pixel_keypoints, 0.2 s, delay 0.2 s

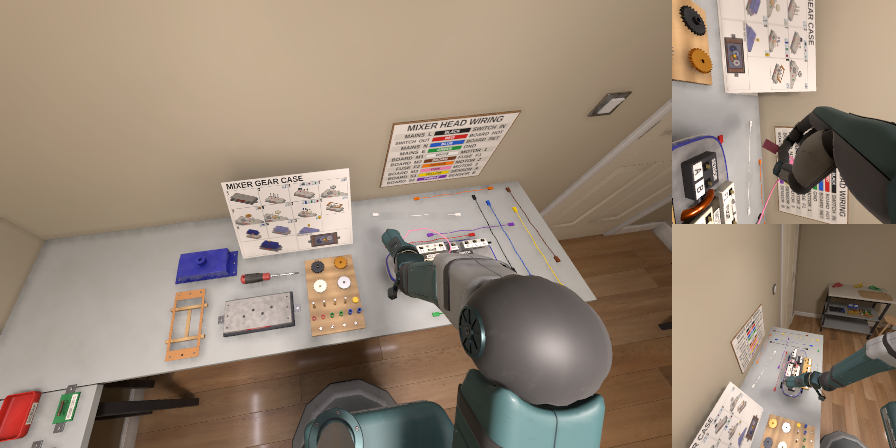R 196 56 805, 49 5 87, -56 -75 36, 0, tips 17 42 106, 19 52 108, 7 46 62. Base. Head 82 58. Camera 931, 0 -53 -85

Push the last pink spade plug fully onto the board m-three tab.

R551527501566530500562523500t506526478i506476478m500500500 B450501481
